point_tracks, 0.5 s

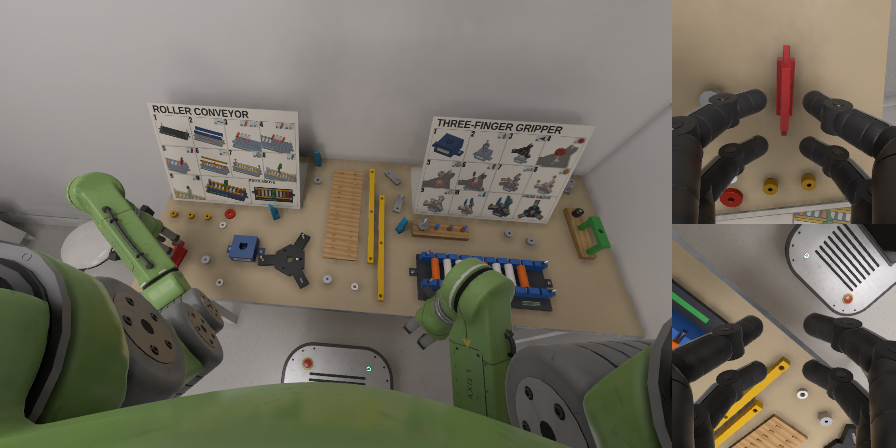R 194 213 623, 0 47 88, -77 56 -30, 26, tips 18 -21 146, 18 21 147, -18 21 146, -18 -21 146. L -462 60 780, 0 47 88, -96 -24 13, 23, tips 18 20 147, 18 -20 147, -18 -19 147, -18 20 147. Base. Camera 811, 0 -47 -88
0: (443.9, 310.8, 0.517)
1: (432.5, 315.2, 0.630)
2: (418.1, 329.4, 0.616)
3: (0.018, -0.021, 0.146)
4: (0.018, 0.021, 0.147)
5: (-0.018, 0.021, 0.146)
6: (-0.018, -0.021, 0.146)
10: (136.1, 224.6, 0.674)
11: (156.0, 243.5, 0.783)
12: (170.2, 247.4, 0.777)
13: (0.018, 0.020, 0.147)
14: (0.018, -0.020, 0.147)
15: (-0.018, -0.019, 0.147)
16: (-0.018, 0.020, 0.147)
base: (0.000, 0.000, 0.000)

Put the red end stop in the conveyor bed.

0: (443.9, 310.7, 0.518)
1: (432.5, 315.1, 0.630)
2: (418.1, 329.3, 0.616)
5: (-0.018, 0.020, 0.146)
6: (-0.018, -0.020, 0.146)
10: (146.6, 233.1, 0.713)
11: (164.1, 249.8, 0.821)
12: (177.7, 253.6, 0.816)
14: (0.018, -0.019, 0.147)
